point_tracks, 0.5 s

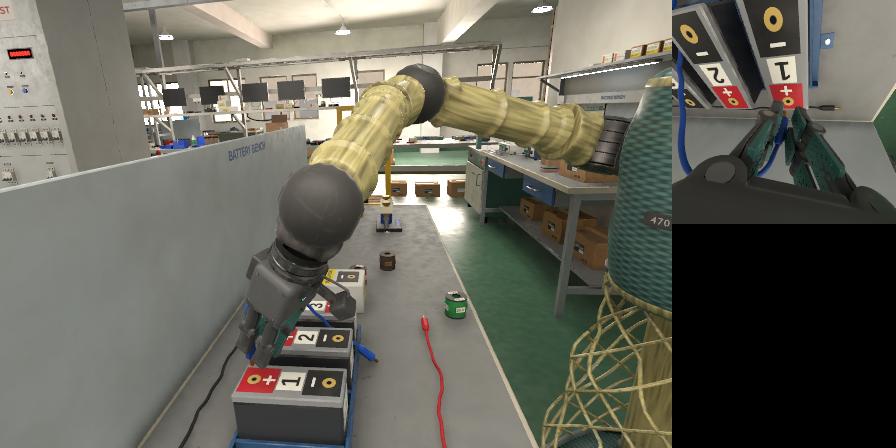R -101 159 498, -37 77 52, -51 29 -81, 15. Base. Camera 460, -4 -95 -29
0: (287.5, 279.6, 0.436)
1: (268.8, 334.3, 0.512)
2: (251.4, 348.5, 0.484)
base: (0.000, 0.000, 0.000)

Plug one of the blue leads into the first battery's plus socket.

0: (285.5, 281.5, 0.439)
1: (263.1, 338.4, 0.509)
2: (253.1, 346.6, 0.492)
